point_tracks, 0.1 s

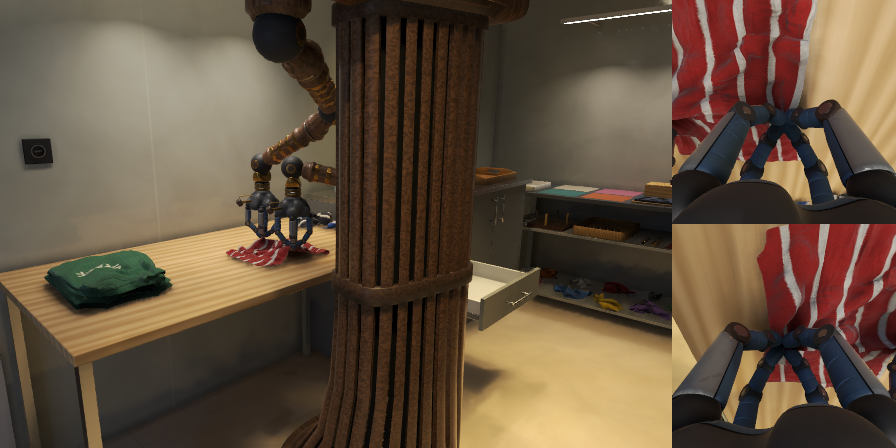R -155 75 1748, 0 98 22, -2 -22 97, 9, tips 0 -16 174, 12 -2 172, -1 13 172, -13 -1 171. L -287 43 1886, 0 98 22, -100 0 -2, 2, tips 0 13 173, 10 2 171, 1 -8 171, -10 0 171. Base. Camera 1319, 0 -98 -22
0: (292.4, 211.4, 1.721)
1: (292.7, 244.4, 1.734)
2: (293.2, 242.3, 1.762)
3: (0.000, -0.016, 0.174)
4: (0.012, -0.002, 0.172)
5: (-0.001, 0.013, 0.172)
6: (-0.013, -0.001, 0.171)
10: (261.9, 204.0, 1.860)
11: (260.1, 233.7, 1.886)
12: (265.6, 233.7, 1.887)
13: (0.000, 0.013, 0.173)
14: (0.010, 0.002, 0.171)
15: (0.001, -0.008, 0.171)
16: (-0.010, 0.000, 0.171)
base: (0.000, 0.000, 0.000)

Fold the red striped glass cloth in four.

0: (292.3, 210.5, 1.720)
1: (292.7, 243.2, 1.737)
2: (293.0, 241.7, 1.757)
3: (0.000, 0.006, 0.159)
4: (-0.016, 0.000, 0.150)
5: (0.000, -0.015, 0.150)
6: (0.016, 0.000, 0.150)
10: (261.5, 203.2, 1.858)
11: (259.9, 232.9, 1.885)
12: (265.0, 232.9, 1.885)
13: (0.000, -0.007, 0.159)
14: (-0.017, 0.000, 0.150)
15: (0.000, 0.017, 0.151)
16: (0.017, 0.000, 0.150)
